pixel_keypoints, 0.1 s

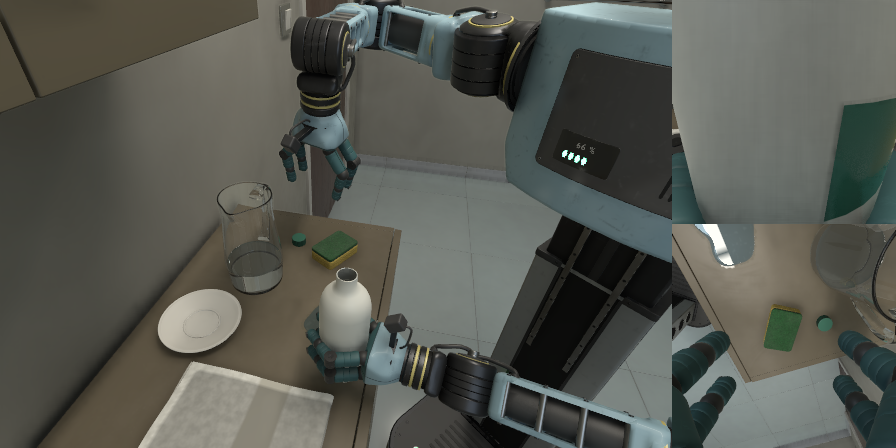R -29 -80 651, -4 70 71, -87 -38 32, 74, tips 19 -45 131, 19 45 131, -19 45 131, -19 -45 131. L -27 168 570, -93 -23 28, 36 -56 75, 18, tips 19 17 127, 19 -18 128, -19 -18 128, -19 16 127. Camera 582, 1 -80 -60

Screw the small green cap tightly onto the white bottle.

R481343597505437593456421571t500500500i500500500m500500500r500500500 L558700499484653490479670510t500478490i500536478m500534482r500466480
